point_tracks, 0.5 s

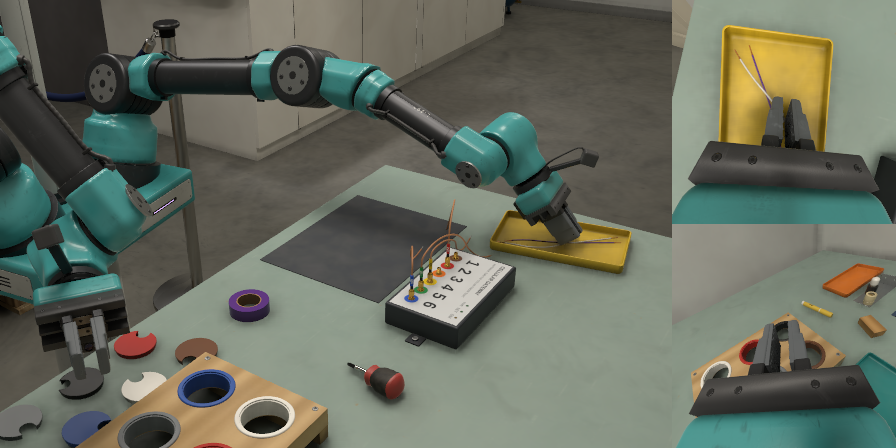R -262 142 841, 36 56 -75, -93 18 -31, 14. L 396 15 1350, 58 81 8, -48 43 -76, 8. Camera 684, -2 -88 -47
0: (76.3, 286.3, 0.931)
1: (105.2, 352.3, 0.846)
2: (72.4, 359.8, 0.836)
10: (527.7, 174.4, 1.340)
11: (564.9, 235.3, 1.339)
12: (569.1, 228.2, 1.360)

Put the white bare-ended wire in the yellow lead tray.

0: (76.2, 286.3, 0.931)
1: (124.0, 347.9, 0.853)
2: (52.6, 364.2, 0.830)
10: (524.0, 164.0, 1.336)
11: (559.3, 226.4, 1.335)
12: (564.5, 218.4, 1.360)
